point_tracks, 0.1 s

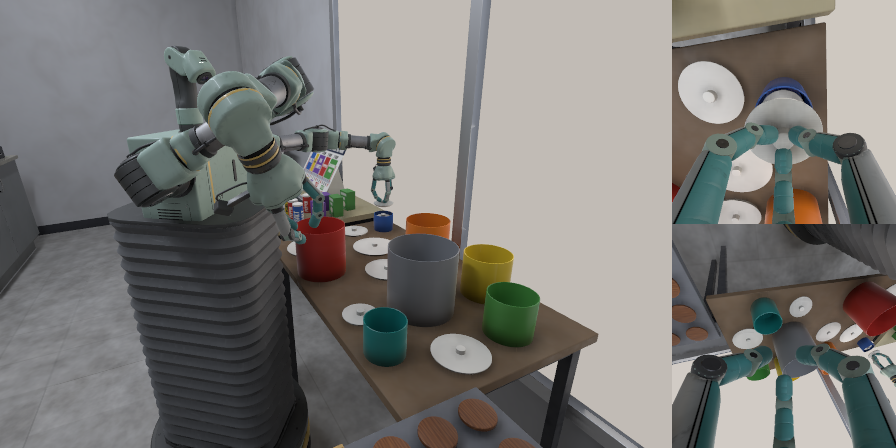R -61 6 643, 30 66 69, 6 -73 68, 28, tips 0 -22 146, 19 11 147, -19 11 147. L 207 -108 1581, 4 94 33, 69 -26 67, 14, tips 0 14 145, 13 -8 145, -13 -8 145. Base. Camera 589, -3 -94 -34
0: (271.5, 175.4, 0.560)
1: (298.6, 236.7, 0.626)
2: (301.9, 216.6, 0.659)
3: (0.000, -0.022, 0.146)
4: (0.019, 0.011, 0.147)
5: (-0.019, 0.011, 0.147)
10: (382.8, 170.8, 1.542)
11: (385.0, 197.4, 1.592)
12: (380.3, 199.0, 1.570)
13: (0.000, 0.014, 0.145)
14: (0.013, -0.008, 0.145)
15: (-0.013, -0.008, 0.145)
base: (0.000, 0.000, 0.000)

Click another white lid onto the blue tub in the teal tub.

0: (271.4, 175.4, 0.560)
1: (298.5, 236.8, 0.626)
2: (301.9, 216.4, 0.659)
10: (383.0, 172.2, 1.544)
11: (385.1, 198.7, 1.595)
12: (380.2, 200.4, 1.570)
13: (0.000, -0.009, 0.131)
14: (-0.018, 0.010, 0.120)
15: (0.016, 0.009, 0.122)
